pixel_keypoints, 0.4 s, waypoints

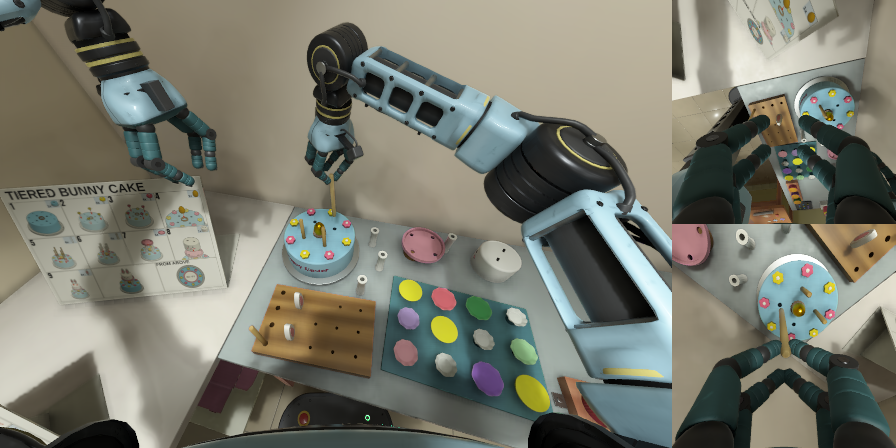R -18 -116 501, -9 54 84, -86 38 -34, 3, tips 18 -8 129, 19 11 130, -19 5 130, -19 -5 130. L -236 -90 366, 16 71 69, 45 -67 59, 29, tips 19 23 131, 19 -22 131, -19 -22 131, -19 23 131. Base. Camera 579, 0 -66 -75

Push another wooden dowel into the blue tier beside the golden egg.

R498382598497441577492445583t501523487i500464474m500466474r500533474 L299293499368405503341430495t500500500i500500501m500500501r500500500 B500500500
